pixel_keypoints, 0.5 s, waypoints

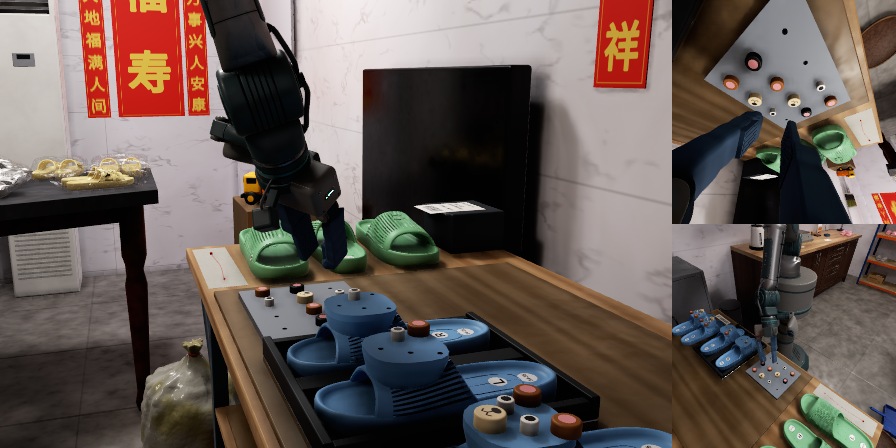R -32 31 875, 19 67 72, -81 -31 50, 28. Camera 322, 0 -98 -22

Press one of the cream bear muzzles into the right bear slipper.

R450478551479574553448559545
